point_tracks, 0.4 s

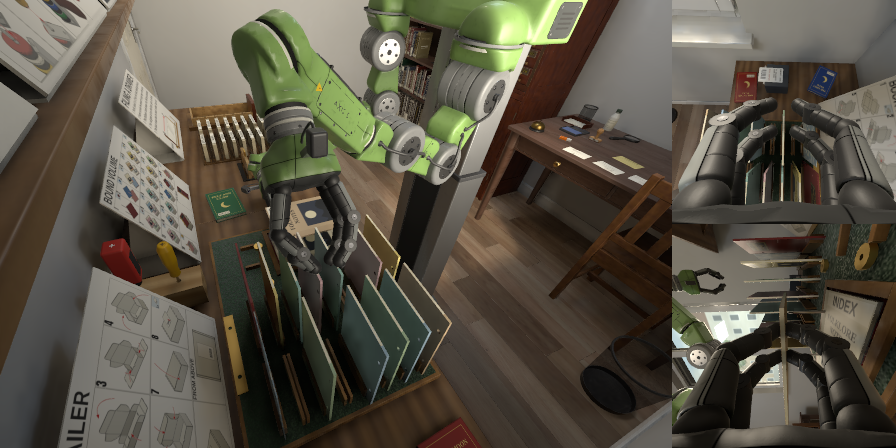R -167 -52 912, 40 63 -66, -5 74 67, 0, tips 18 -8 145, 18 7 146, -18 7 146, -18 -7 146. L -18 43 375, 23 97 4, -92 23 -33, 14, tips 18 15 146, 18 -15 147, -18 -15 147, -18 15 147. Base. Camera 695, 5 -75 -66
0: (268.8, 183.8, 0.992)
1: (279.0, 203.0, 0.906)
2: (279.5, 208.2, 0.919)
3: (0.018, -0.008, 0.145)
4: (0.018, 0.007, 0.146)
5: (-0.018, 0.007, 0.146)
6: (-0.018, -0.007, 0.146)
10: (297.6, 162.1, 0.371)
11: (307.4, 261.3, 0.370)
12: (333.3, 253.8, 0.381)
13: (0.018, 0.015, 0.146)
14: (0.018, -0.015, 0.147)
15: (-0.018, -0.015, 0.147)
16: (-0.018, 0.015, 0.147)
base: (0.000, 0.000, 0.000)

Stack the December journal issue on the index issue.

0: (269.7, 188.7, 0.992)
1: (280.1, 208.8, 0.907)
2: (280.6, 213.9, 0.921)
3: (0.018, 0.014, 0.132)
4: (0.018, -0.026, 0.124)
5: (-0.018, -0.027, 0.123)
6: (-0.018, 0.026, 0.125)
10: (297.6, 162.3, 0.371)
11: (307.4, 261.5, 0.370)
12: (333.3, 254.0, 0.381)
